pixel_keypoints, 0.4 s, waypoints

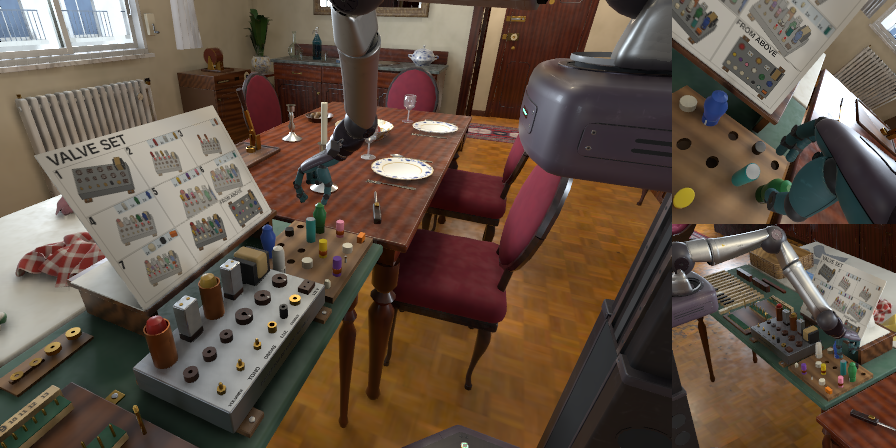R -58 -67 983, -2 88 48, -93 -19 31, 42, tips 16 18 124, 24 75 126, 6 75 125, -10 40 66, -21 39 59. Base. Camera 558, 2 -87 -49

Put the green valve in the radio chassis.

R483393534494460532473453533t500499500i500500500m500500500r500500500l500500500
